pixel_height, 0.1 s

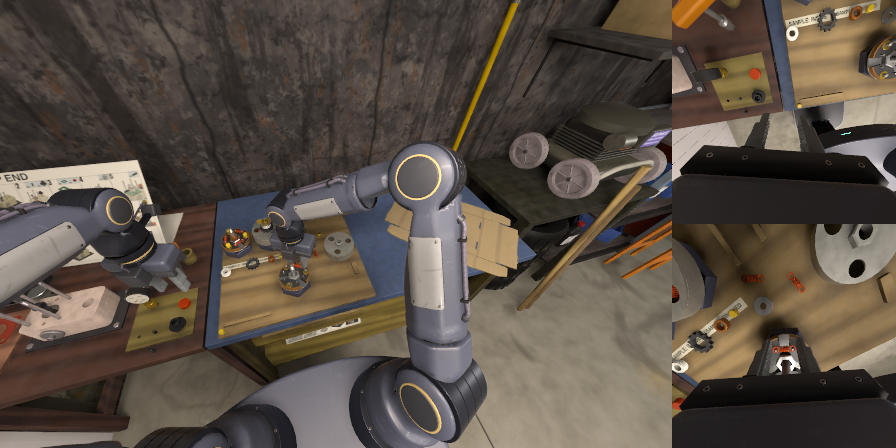R -114 590 381, 0 100 0, 97 0 -24, 34. L -353 462 240, 0 100 0, 100 0 1, 40. Base. Camera 666, 0 74 67, 100 0 0

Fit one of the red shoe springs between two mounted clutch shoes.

R297262073500500500494 L172284204 B500500500
